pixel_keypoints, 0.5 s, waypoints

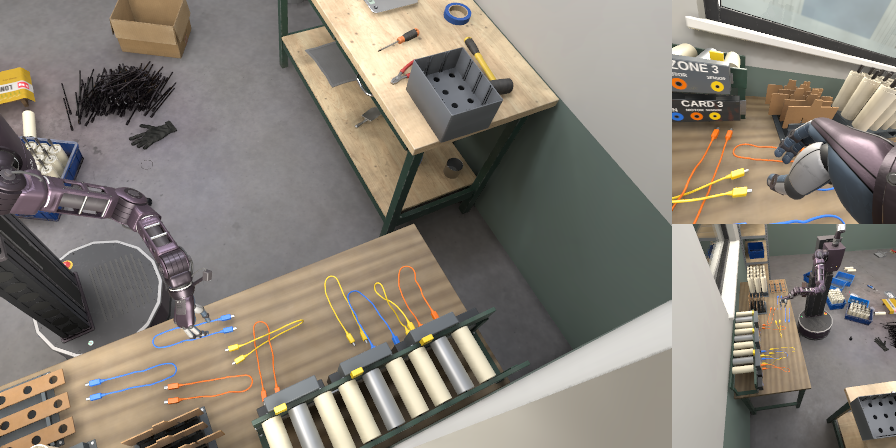R -354 276 1317, 37 53 77, -19 85 -49, 21, tips 13 22 104, 20 56 106, 5 56 105, -9 34 56, -18 32 50. Base. Camera 2232, 8 -48 -87

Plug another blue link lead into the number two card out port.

R344636547371639551370664550t499500500i500500500m500500500r500500500l501500500 B500500500
